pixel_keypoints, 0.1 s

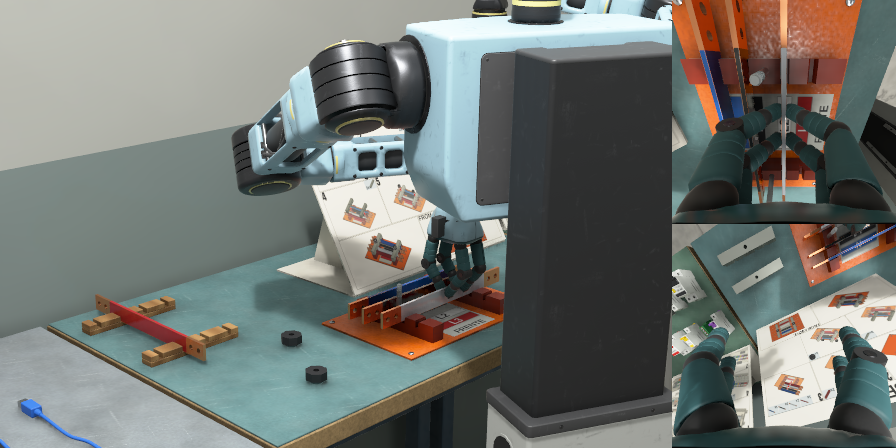R 260 -205 1908, 0 96 30, -94 10 -32, 112, tips 19 -66 131, 19 66 131, -19 66 131, -19 -66 131. L 186 98 1744, 1 95 30, 69 21 -69, 0, tips 19 7 129, 19 -7 130, -19 -7 130, -19 7 130. Base. Camera 1511, 0 -95 -30

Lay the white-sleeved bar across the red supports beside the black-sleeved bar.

R650220500681319500614327500 L617488500620598500611592500t500473481i500542462m500542462r500459462 B500500500
